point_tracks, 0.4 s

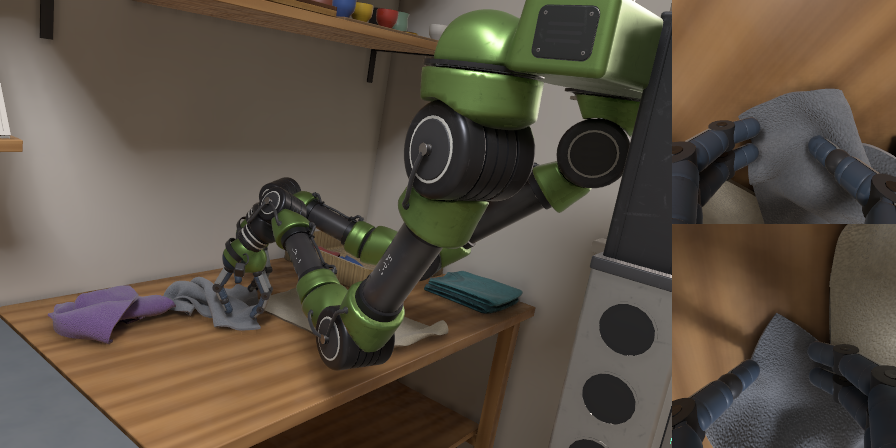R -213 135 1443, -15 97 20, 77 25 -59, 39, tips 0 -28 146, 12 27 147, -12 27 147. L -198 177 1274, -9 96 27, -99 -11 5, 38, tips 0 28 146, 12 -27 146, -12 -27 146. Base. Camera 533, 13 -96 -23
0: (252.0, 231.3, 1.419)
1: (237.4, 276.1, 1.460)
2: (254.2, 283.5, 1.426)
3: (0.000, -0.028, 0.146)
4: (0.012, 0.027, 0.147)
5: (-0.012, 0.027, 0.147)
10: (244.0, 253.4, 1.242)
11: (227.3, 305.5, 1.276)
12: (254.6, 308.8, 1.273)
13: (0.000, 0.028, 0.146)
14: (0.012, -0.027, 0.146)
15: (-0.012, -0.027, 0.146)
base: (0.000, 0.000, 0.000)

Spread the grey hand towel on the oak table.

0: (250.8, 237.1, 1.421)
1: (236.2, 281.7, 1.463)
2: (252.9, 289.3, 1.428)
3: (0.000, -0.029, 0.146)
10: (243.5, 259.9, 1.246)
11: (226.9, 311.7, 1.280)
12: (254.3, 315.0, 1.277)
13: (0.000, 0.029, 0.145)
14: (0.012, -0.028, 0.146)
15: (-0.012, -0.028, 0.146)
